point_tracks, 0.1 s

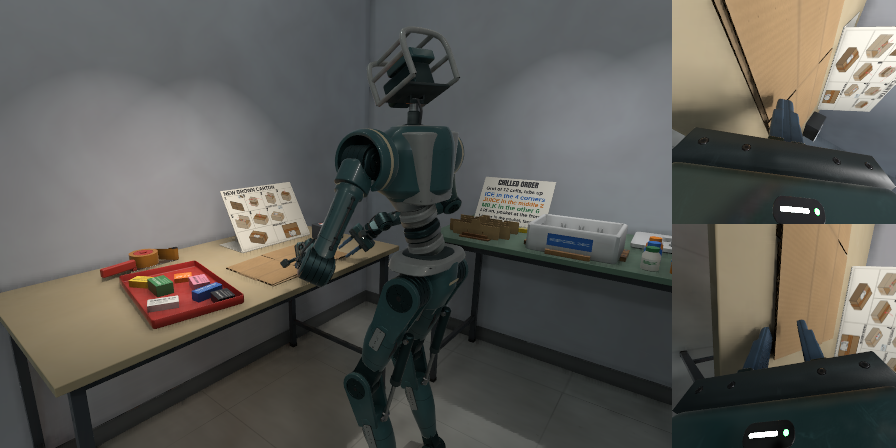R 37 112 1679, -74 59 33, -63 -78 -3, 36. L -144 156 1512, -32 35 88, -20 -94 30, 0. Base. Camera 552, 0 -97 -24
0: (365.6, 233.1, 1.640)
1: (348.0, 254.8, 1.680)
2: (339.6, 244.5, 1.678)
10: (305.0, 255.5, 1.406)
11: (296.6, 261.6, 1.515)
12: (297.5, 266.7, 1.510)
base: (0.000, 0.000, 0.000)

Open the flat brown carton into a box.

0: (365.1, 234.3, 1.641)
1: (347.5, 255.9, 1.682)
2: (339.1, 245.6, 1.680)
10: (304.9, 255.5, 1.407)
11: (296.6, 261.6, 1.516)
12: (297.5, 266.8, 1.510)
